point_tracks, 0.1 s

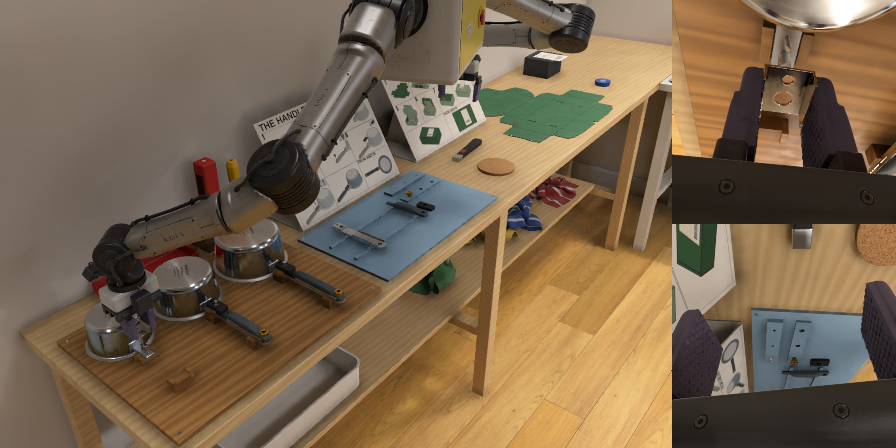R 371 -390 1963, -2 92 40, 91 18 -38, 94. L -376 195 1237, 5 86 51, 66 -41 63, 28. Base. Camera 865, -4 -86 -51
0: (461.3, 53.6, 1.915)
1: (439.4, 92.1, 1.985)
2: (476.3, 96.1, 1.941)
10: (124.3, 273.4, 1.176)
11: (148.5, 318.8, 1.252)
12: (127.2, 331.6, 1.222)
base: (0.000, 0.000, 0.000)

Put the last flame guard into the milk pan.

0: (461.4, 53.6, 1.915)
1: (439.5, 92.1, 1.985)
2: (476.3, 96.1, 1.941)
10: (126.9, 281.6, 1.185)
11: (144.6, 329.8, 1.252)
12: (135.8, 335.2, 1.240)
